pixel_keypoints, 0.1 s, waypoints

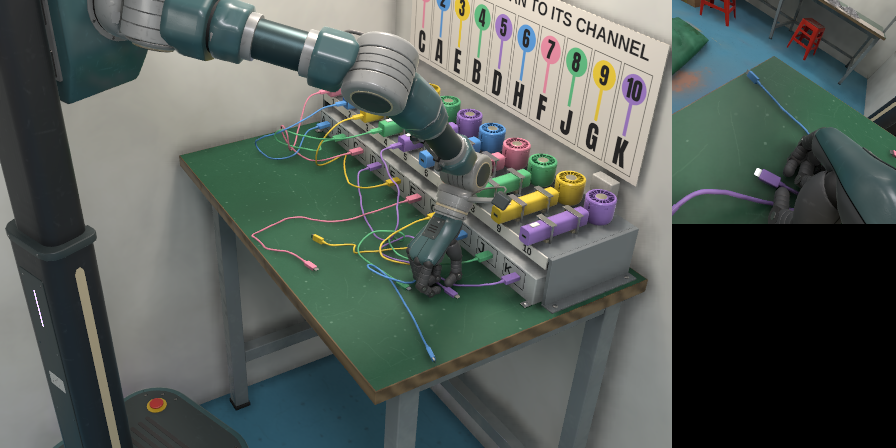R 190 121 1447, 19 88 44, -79 40 -46, 5, tips 17 32 106, 18 61 106, 6 43 74, -10 40 66, -21 39 59. Base. Camera 892, 0 -83 -55

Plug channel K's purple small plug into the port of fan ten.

R596514502611596503598607501t500500501i499503504m500500500r500500501l500500500 B499500500
